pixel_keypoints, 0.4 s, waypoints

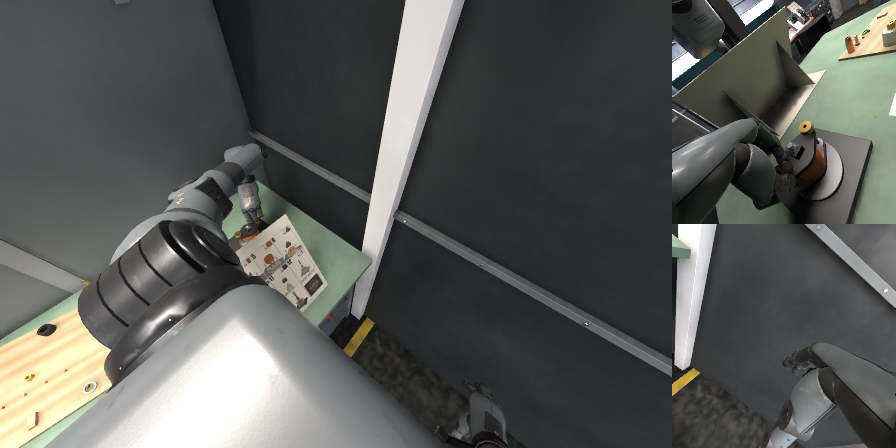R 307 453 546, 0 61 79, 64 -61 47, 96, tips 17 -13 122, 29 106 123, 6 107 125, -18 107 121. L -307 -17 835, 1 66 75, -35 -70 62, 0, tips 17 -33 122, 24 -47 119, 6 -44 69, -13 -41 62. Base. Head 40 52. Camera 1543, 0 -62 -78

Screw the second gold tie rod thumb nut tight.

R652779501616813499634743500t500500500i500500500m500500500r500500500 L408456499419487507420498491t499512502i502474507m500500505r500501505 B500500498
